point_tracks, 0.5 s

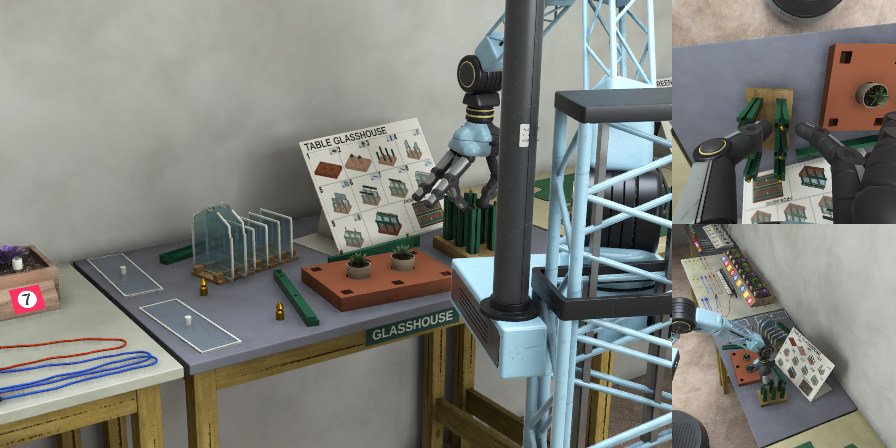R 301 -53 2257, -3 95 30, -92 9 -38, 30, tips 0 -28 176, 30 125 157, 0 25 178, -30 123 159. Base. Camera 792, -1 -95 -31
0: (476.5, 145.0, 2.221)
1: (482.5, 197.6, 2.267)
2: (462.8, 199.5, 2.248)
3: (0.000, -0.028, 0.176)
4: (0.030, 0.125, 0.157)
5: (0.000, 0.025, 0.178)
6: (-0.030, 0.123, 0.159)
base: (0.000, 0.000, 0.000)

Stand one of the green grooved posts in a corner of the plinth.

0: (476.4, 153.2, 2.227)
1: (482.4, 205.5, 2.272)
2: (462.6, 207.5, 2.253)
5: (0.000, 0.026, 0.178)
6: (-0.030, 0.125, 0.157)
